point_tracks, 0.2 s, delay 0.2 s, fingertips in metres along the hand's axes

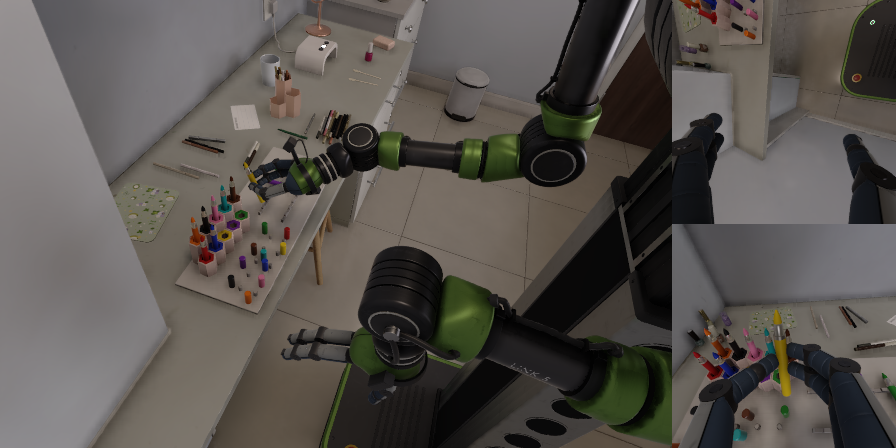R -167 -90 896, -90 6 43, 27 -70 66, 7, tips 0 -14 145, 12 10 147, -12 10 146. L 0 209 591, -54 44 72, 79 57 24, 126, tips 0 75 145, 12 -74 147, -12 -74 147. Base. Camera 785, 11 -66 -75
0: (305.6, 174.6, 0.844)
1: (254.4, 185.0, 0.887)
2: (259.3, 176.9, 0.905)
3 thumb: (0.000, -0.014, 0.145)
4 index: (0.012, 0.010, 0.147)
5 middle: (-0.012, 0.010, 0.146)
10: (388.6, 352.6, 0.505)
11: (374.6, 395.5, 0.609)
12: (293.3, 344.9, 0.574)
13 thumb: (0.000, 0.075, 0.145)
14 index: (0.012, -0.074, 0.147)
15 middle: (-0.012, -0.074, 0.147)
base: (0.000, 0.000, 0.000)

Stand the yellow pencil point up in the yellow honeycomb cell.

0: (285.6, 215.1, 0.835)
1: (227.9, 207.5, 0.849)
2: (232.0, 200.8, 0.862)
3 thumb: (0.000, -0.005, 0.141)
4 index: (0.012, 0.002, 0.143)
5 middle: (-0.012, 0.002, 0.143)
10: (388.2, 352.5, 0.505)
11: (374.5, 395.4, 0.609)
12: (293.0, 344.8, 0.574)
